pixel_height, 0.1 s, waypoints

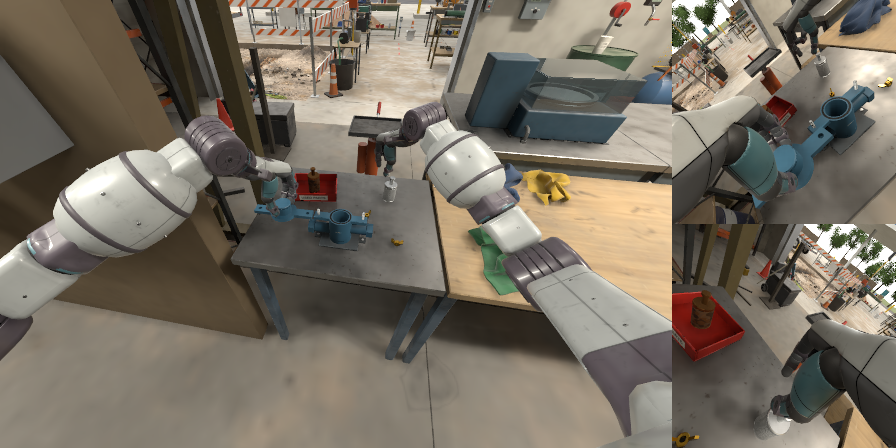R 170 477 761, -2 100 7, -32 -7 94, 19, tips 21 31 154, 22 86 155, 9 55 92. L -151 439 513, 1 100 0, -41 0 -91, 36, tips 21 -29 153, 34 -87 155, 8 -85 155. Base. Head -12 45. Camera 623, 0 71 70, 100 0 0

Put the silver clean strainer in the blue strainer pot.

R395167146499500500499t500500500i500500500m500500500 L280202186501499500485t502475494i499513497m500512495 B500501500 E496500
